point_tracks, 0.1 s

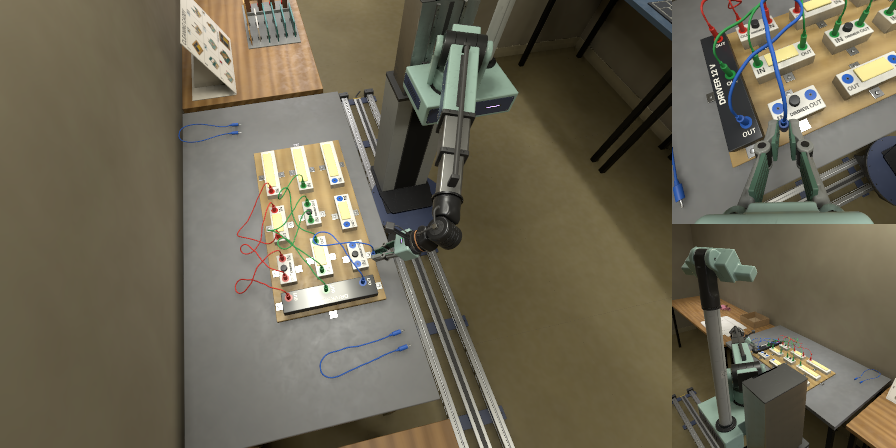R 126 91 1109, -69 29 66, 16 -83 54, 12. Base. Camera 1096, 0 -52 -86
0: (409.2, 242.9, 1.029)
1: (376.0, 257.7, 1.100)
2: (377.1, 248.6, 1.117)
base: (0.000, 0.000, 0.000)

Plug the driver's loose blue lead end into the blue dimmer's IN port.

0: (402.4, 246.2, 1.041)
1: (369.7, 258.5, 1.114)
2: (370.2, 252.7, 1.124)
